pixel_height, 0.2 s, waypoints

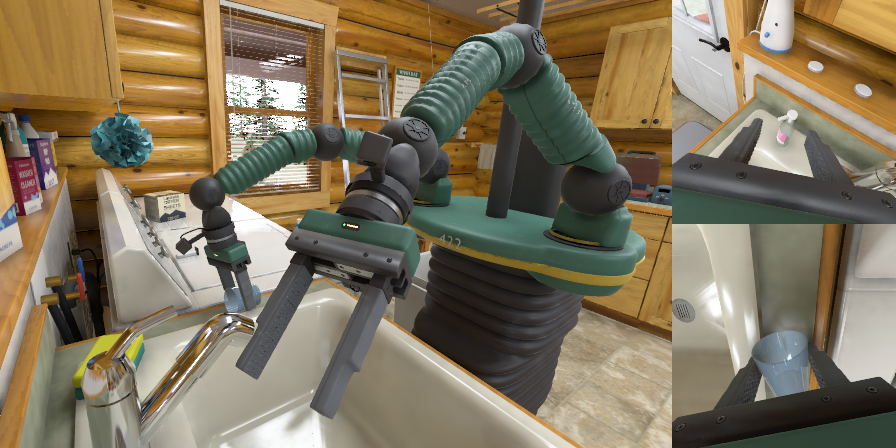R -208 399 720, 23 97 4, -73 15 67, 60. L -29 182 216, -41 62 -67, -85 0 52, 60. Base. Camera 423, 1 27 96, 100 -4 0

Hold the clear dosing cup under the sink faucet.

R240294039500500500498 L288375241500500500500 B500500500
